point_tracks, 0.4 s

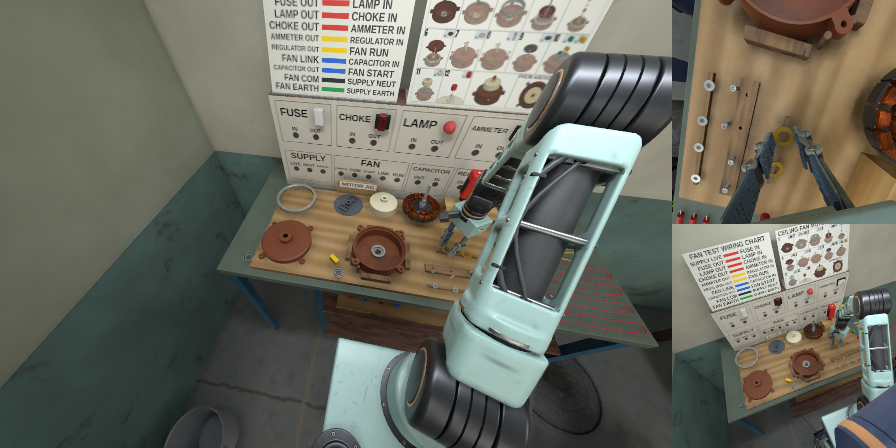R 394 78 783, 0 63 78, -35 -73 59, 33. Base. Camera 722, 0 -63 -78
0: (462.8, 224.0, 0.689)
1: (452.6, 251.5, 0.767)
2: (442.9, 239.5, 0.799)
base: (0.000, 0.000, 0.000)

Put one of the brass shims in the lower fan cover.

0: (444.4, 215.6, 0.661)
1: (435.9, 244.1, 0.741)
2: (426.2, 233.8, 0.767)
